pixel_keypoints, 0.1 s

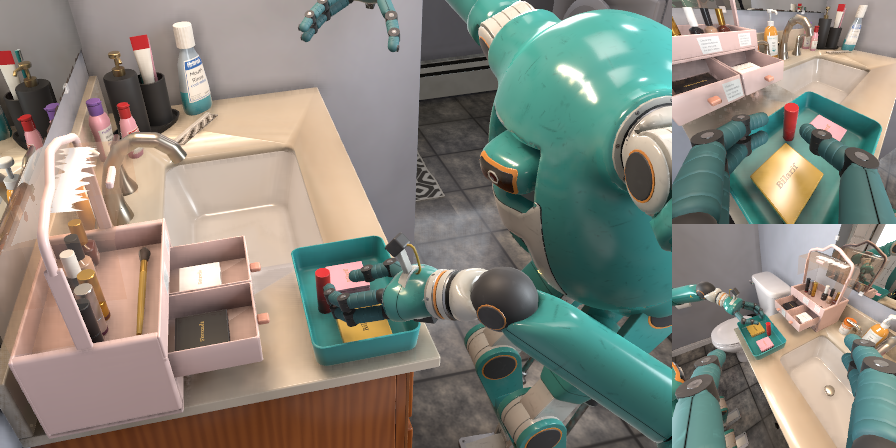R 22 -302 973, -31 88 -36, -94 -23 24, 126, tips 0 -75 146, 12 74 147, -12 74 147. L 16 86 831, -73 1 69, 60 -49 64, 34, tips 0 26 145, 12 -25 147, -12 -25 147. Camera 642, -5 -81 -59

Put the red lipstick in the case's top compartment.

R533141500 L580589529519570523497605519t500501499i500500500m500500500
